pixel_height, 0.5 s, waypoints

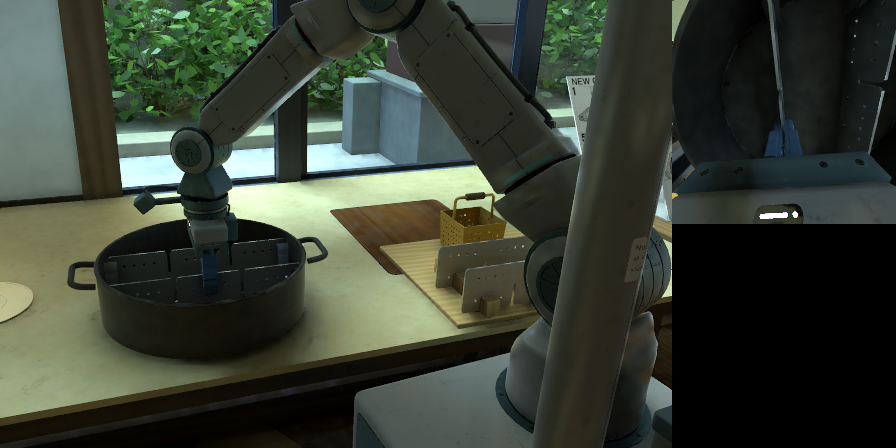R -187 471 897, 0 100 0, -32 0 95, 3. Camera 535, 1 37 93, 100 -2 0

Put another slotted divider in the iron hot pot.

R209284065501499500527
